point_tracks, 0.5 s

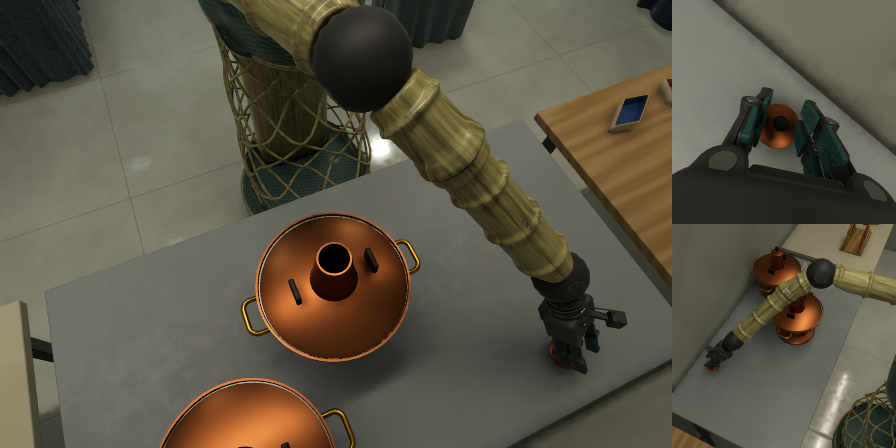R 474 249 809, 45 71 54, -66 67 -34, 40. Base. Camera 882, 2 -44 -90
0: (568.0, 314.0, 0.744)
1: (583.7, 338.7, 0.819)
2: (569.8, 362.4, 0.799)
base: (0.000, 0.000, 0.000)

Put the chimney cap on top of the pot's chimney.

0: (567.8, 314.5, 0.745)
1: (579.0, 346.9, 0.813)
2: (574.4, 354.9, 0.806)
